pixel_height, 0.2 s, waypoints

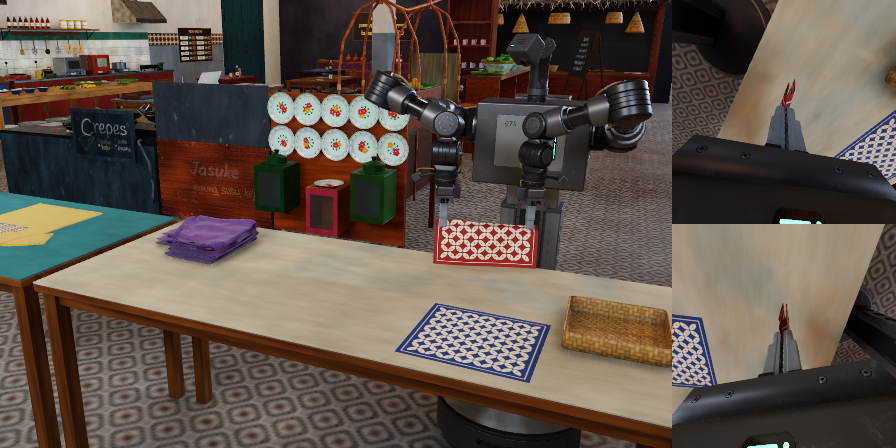R 317 525 1744, 0 100 0, 11 0 99, 2. L 565 525 1719, 0 100 0, -10 0 -100, 2. Base. Camera 689, 0 29 96, 100 0 0

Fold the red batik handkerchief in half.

R438222160500492500498 L522223160500493500498 B500500500
